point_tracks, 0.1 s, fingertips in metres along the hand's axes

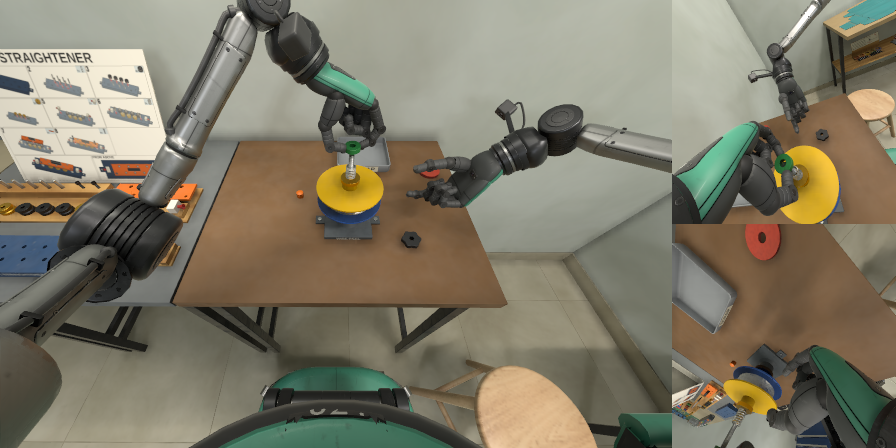R 160 -83 462, -100 8 3, 6 56 83, 35, tips 15 12 124, 15 81 125, 6 44 74, -10 40 66, -21 39 60. L 29 -126 406, 4 72 69, -96 21 -16, 11, tips 18 -28 107, 18 -64 108, 6 -43 65, -10 -42 58, -21 -41 53. Base. Head 0 45. Camera 1268, 0 -60 -80
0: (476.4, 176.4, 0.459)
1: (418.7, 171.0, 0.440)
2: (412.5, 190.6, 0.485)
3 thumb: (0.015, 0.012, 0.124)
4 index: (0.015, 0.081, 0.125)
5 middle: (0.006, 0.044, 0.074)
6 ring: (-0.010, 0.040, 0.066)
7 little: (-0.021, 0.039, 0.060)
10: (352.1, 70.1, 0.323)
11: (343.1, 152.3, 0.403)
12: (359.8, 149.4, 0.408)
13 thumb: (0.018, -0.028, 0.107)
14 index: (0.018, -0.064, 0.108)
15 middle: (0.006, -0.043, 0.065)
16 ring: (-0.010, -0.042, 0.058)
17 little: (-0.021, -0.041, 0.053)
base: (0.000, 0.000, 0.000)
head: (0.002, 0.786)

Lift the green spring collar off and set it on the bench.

0: (462.1, 184.3, 0.471)
1: (404.5, 177.5, 0.456)
2: (400.2, 196.6, 0.499)
3 thumb: (0.014, 0.012, 0.124)
5 middle: (0.007, 0.044, 0.074)
6 ring: (-0.011, 0.040, 0.066)
7 little: (-0.021, 0.039, 0.059)
10: (352.5, 56.8, 0.310)
11: (346.1, 143.9, 0.392)
12: (357.3, 142.0, 0.395)
13 thumb: (0.018, -0.033, 0.105)
14 index: (0.019, -0.057, 0.105)
15 middle: (0.006, -0.043, 0.063)
16 ring: (-0.010, -0.042, 0.056)
17 little: (-0.021, -0.042, 0.051)
head: (0.001, 0.784)
